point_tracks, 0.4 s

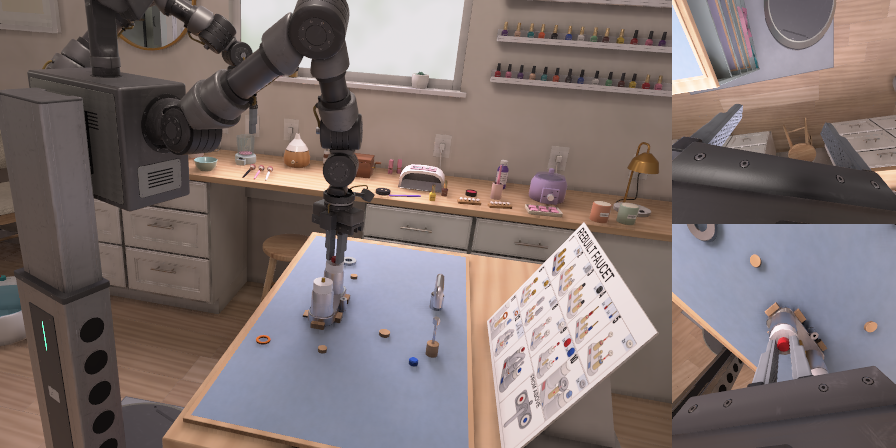R -2 73 1201, -6 93 36, 79 27 -55, 17. L -296 -294 1590, -6 93 36, -82 -25 51, 110. Base. Camera 619, 6 -93 -36
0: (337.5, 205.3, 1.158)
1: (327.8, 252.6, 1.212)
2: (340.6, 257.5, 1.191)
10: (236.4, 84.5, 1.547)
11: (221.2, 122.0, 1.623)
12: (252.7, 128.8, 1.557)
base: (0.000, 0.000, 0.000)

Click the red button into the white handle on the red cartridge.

0: (337.6, 205.8, 1.158)
1: (326.2, 252.3, 1.215)
2: (342.5, 258.6, 1.189)
10: (236.3, 84.4, 1.547)
11: (221.1, 121.9, 1.623)
12: (252.6, 128.7, 1.557)
